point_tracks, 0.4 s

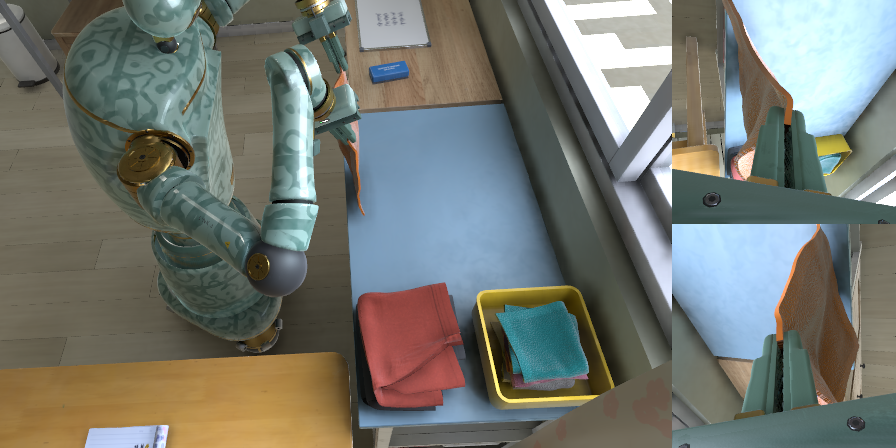R 23 -167 876, 42 28 86, -90 25 36, 3. L 10 -341 987, 41 76 51, 90 -26 -34, 3. Base. Camera 1695, -6 -55 -83
0: (318.5, 104.1, 0.772)
1: (352.4, 133.8, 0.872)
2: (341.6, 137.6, 0.880)
10: (315.8, 9.3, 0.925)
11: (344.7, 62.7, 0.983)
12: (335.1, 66.7, 0.991)
base: (0.000, 0.000, 0.000)

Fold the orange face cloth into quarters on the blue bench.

0: (318.4, 102.5, 0.768)
1: (351.0, 134.1, 0.869)
2: (340.8, 137.7, 0.876)
10: (314.6, 10.1, 0.928)
11: (342.8, 63.8, 0.985)
12: (334.1, 67.4, 0.992)
